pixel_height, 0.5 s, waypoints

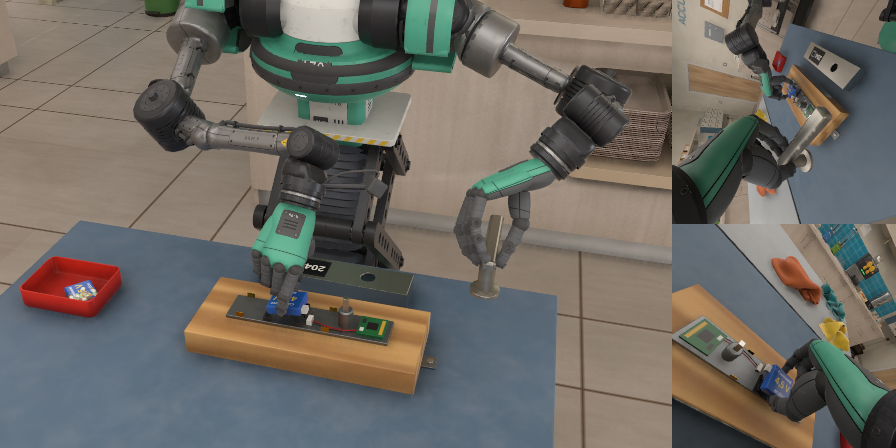R -65 675 879, -13 99 3, -25 0 -97, 24, tips 15 19 124, 14 70 125, 6 45 63, -10 43 56, -22 42 51. L 206 557 820, -13 87 -48, 97 1 -25, 15, tips 15 -32 124, 21 -61 125, 4 -62 125, -12 -51 120, -28 -57 109. Base. Camera 752, 0 53 85, 100 -1 0

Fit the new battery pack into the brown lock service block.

R285302067500500501485t501529492i504471490m500499500r500500500l501500501 L489254195500500500485t501478492i499515495m500509496r500498501l500499500 B500500500
